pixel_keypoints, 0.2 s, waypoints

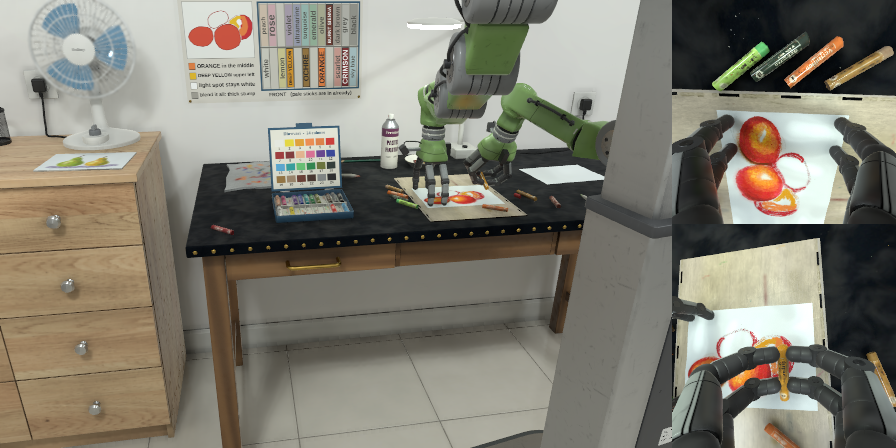R 394 -116 1456, -17 69 70, 98 6 18, 5, tips 18 -11 129, 18 10 130, -18 10 130, -18 -11 129. L 252 -85 1455, 0 92 39, -17 -38 91, 112, tips 18 64 147, 18 -64 147, -18 -64 147, -18 64 147. Base. Camera 506, 0 -92 -39

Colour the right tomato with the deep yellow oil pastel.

R673374482656432478662433477t500508494i500489494m500487493r500514492 L595392501584445498599468503t500500500i500503500m500501500r500499501 B500499500
